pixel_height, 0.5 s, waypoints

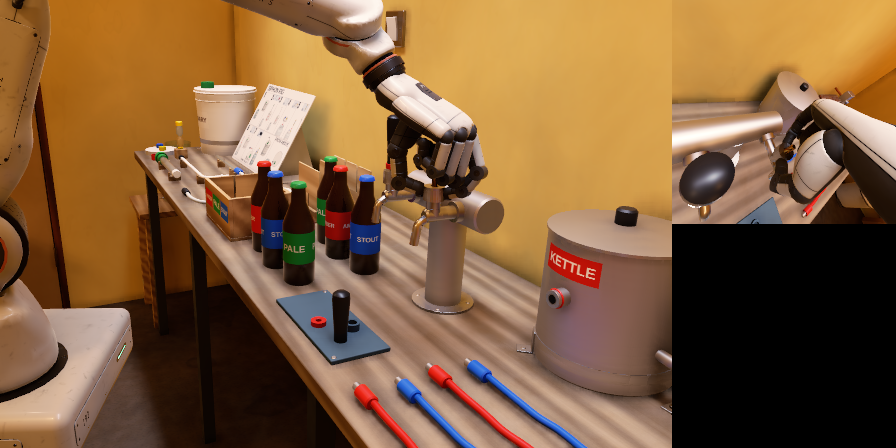R 155 251 890, 0 100 2, 92 0 -40, 14, tips 24 41 154, 26 88 157, 9 64 89, -14 60 79, -31 59 72. Base. Camera 467, 0 31 95, 100 -1 0

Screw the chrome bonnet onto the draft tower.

R430199214498599501486t501510497i502489495m500500500r500499500l500500500 B500500500
